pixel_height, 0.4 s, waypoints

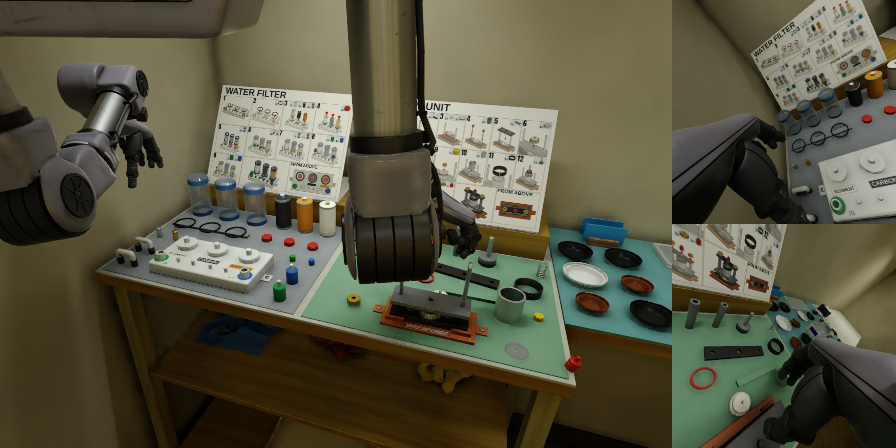R 216 433 709, 2 100 -9, 98 0 18, 52, tips 15 12 124, 23 79 125, 5 80 125, -11 40 66, -27 38 59. L -408 333 862, 0 100 0, -3 0 -100, 96, tips 15 12 123, 26 -105 124, 5 -106 125, -16 -106 122, -40 -102 103. Base. Camera 569, 0 47 88, 100 -1 0

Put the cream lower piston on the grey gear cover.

R442280056503538500501t500500500i500500500m500500500r500500501l500500501 L143171235500500500500 B500500500
